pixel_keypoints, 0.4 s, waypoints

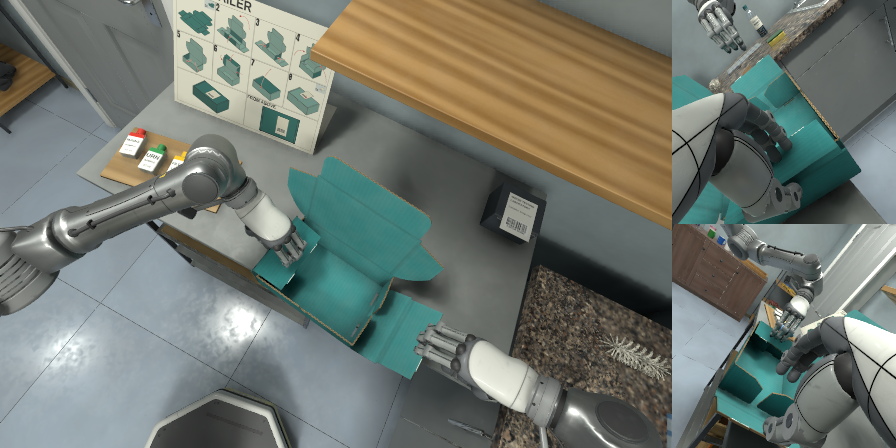R 173 233 551, -40 16 90, -70 -68 -19, 49, tips 13 18 134, 25 83 135, 7 84 135, -11 84 131. L -129 57 679, 0 46 89, -82 -51 26, 37, tips 15 -28 132, 25 -84 135, 6 -78 134, -11 -85 131. Base. Camera 738, 12 -39 -91

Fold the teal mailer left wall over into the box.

R678747513628733510603699511t500500500r500500500 L428502523427528520449552519t499509501i500499500m500502501r500500501 B500500500
